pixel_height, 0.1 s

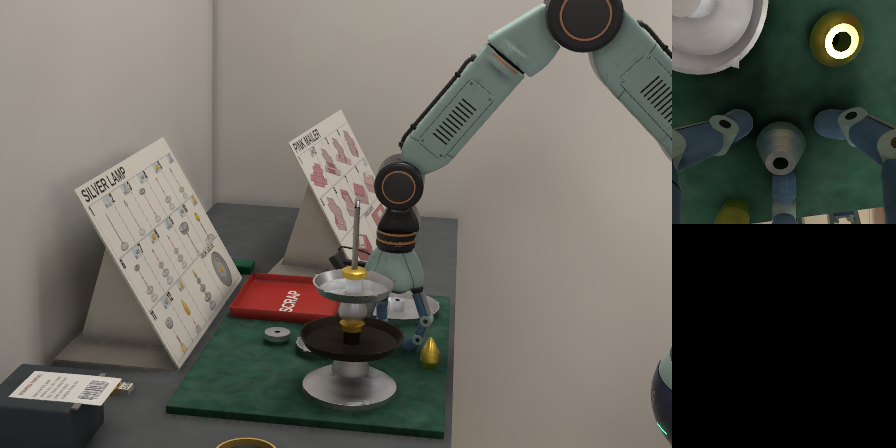R 103 574 1397, -1 100 0, 75 1 66, 48, tips 0 -33 147, 28 16 147, -27 16 146. Base. Camera 601, 1 27 96, 100 -4 0

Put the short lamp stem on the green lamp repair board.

R388333036500500500501t500501499i500500499m497501501 B500500500
